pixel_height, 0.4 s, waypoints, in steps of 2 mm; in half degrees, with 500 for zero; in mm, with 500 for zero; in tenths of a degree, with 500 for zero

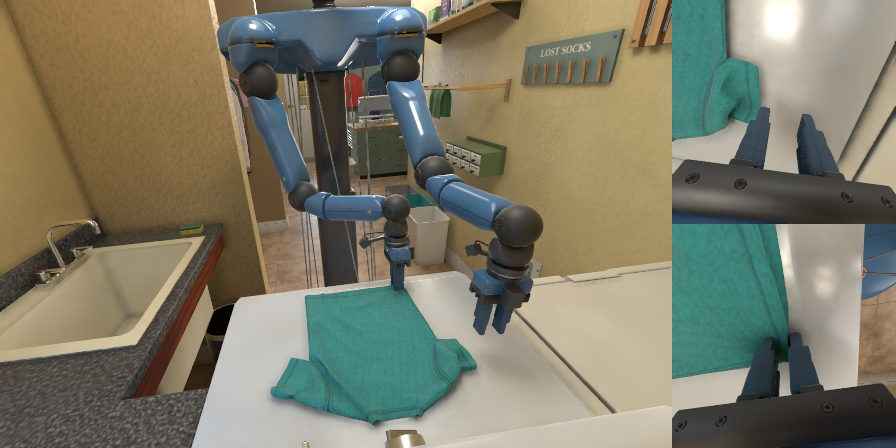R 138 527 743, 0 99 -10, -11 10 99, 16. L 281 470 497, -11 99 -2, 99 11 11, 32. Base. Camera 1478, -3 40 91, 100 7 0

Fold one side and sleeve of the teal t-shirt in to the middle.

R397284475499500499492 L488325504 B500500500
